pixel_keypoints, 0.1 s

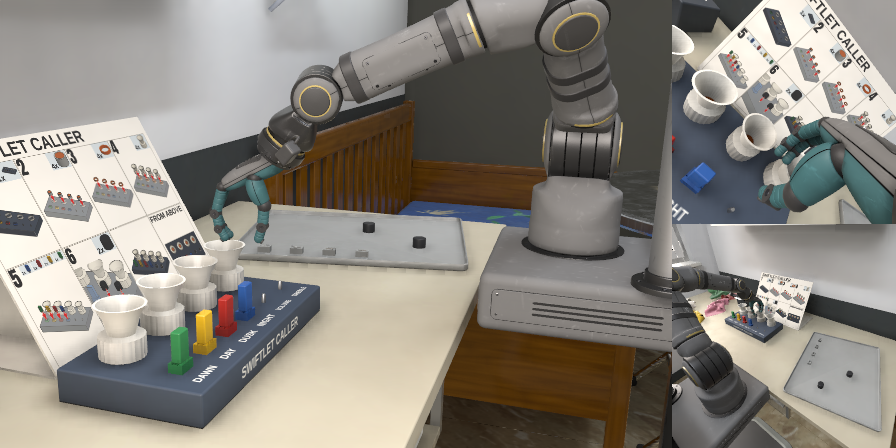R -126 13 994, 0 97 24, -94 -8 33, 35, tips 12 16 105, 20 64 105, 6 64 105. Base. Camera 395, 1 -97 -24

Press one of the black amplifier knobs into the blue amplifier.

R413370571433495570396491567t500498500i500501500m500501500 B500500500
